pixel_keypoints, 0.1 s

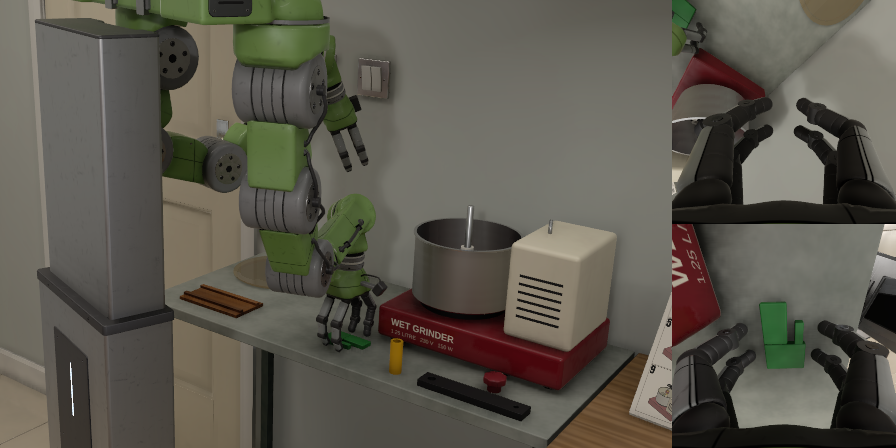R 20 226 1854, -4 95 29, -61 21 -76, 78, tips 18 -48 146, 18 46 147, -18 41 146, -18 -44 147. L 38 -141 1956, 30 80 52, -17 -50 85, 26, tips 19 21 147, 18 -21 147, -18 -21 147, -18 21 147. Base. Camera 784, 3 -95 -30

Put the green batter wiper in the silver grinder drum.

R511584501522657499495677502t500504500i500495500m500495500r500505500 L500329500515393501519409499t500500500i500500500m500500500r500500500
